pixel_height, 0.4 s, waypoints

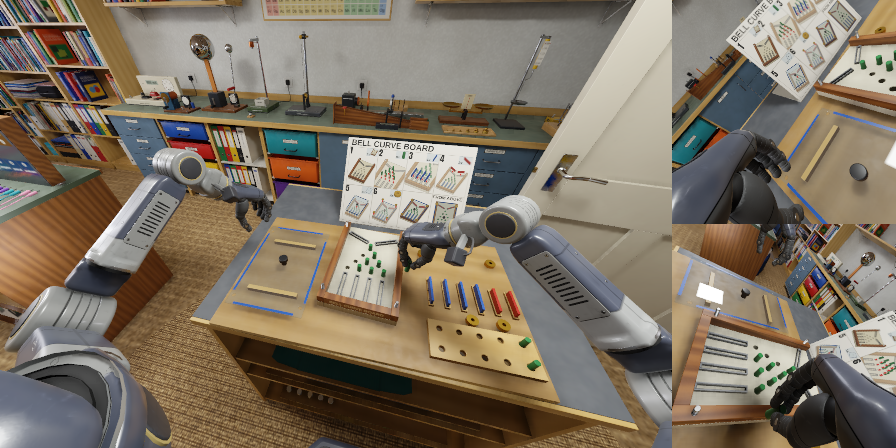R 181 438 368, -4 100 3, -70 -5 72, 2, tips 15 38 124, 24 54 125, 6 56 125, -10 42 56, -22 41 51. L -218 412 490, 0 100 0, -60 0 -80, 39, tips 15 -20 124, 21 -74 125, 4 -74 125, -12 -74 122, -28 -76 109. Base. Camera 564, 0 65 76, 100 0 0

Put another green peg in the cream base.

R372242106501500500498t501510497i499495498m500494497r500500500l501499501 L256221151500500500501t500500500i500500500m500500500r500500500l500499500 B500500500
